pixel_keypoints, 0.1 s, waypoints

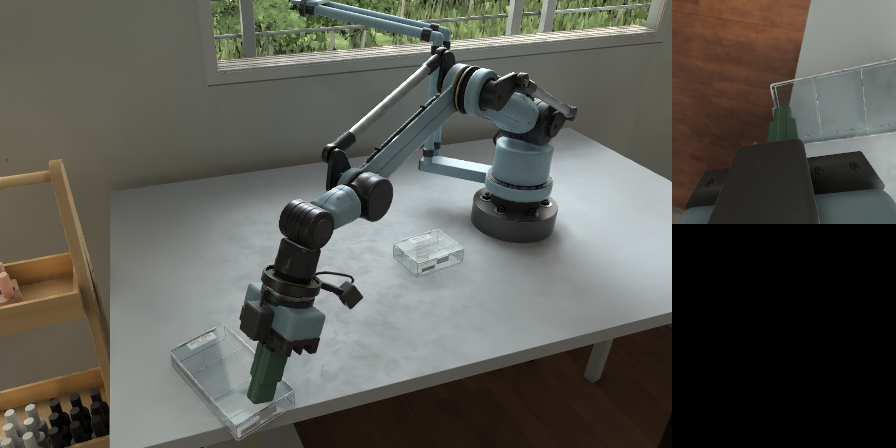R -90 202 705, -26 94 21, -64 -33 69, 0. Camera 575, 0 -86 -51

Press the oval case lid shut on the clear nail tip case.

R450600493430742494421729494
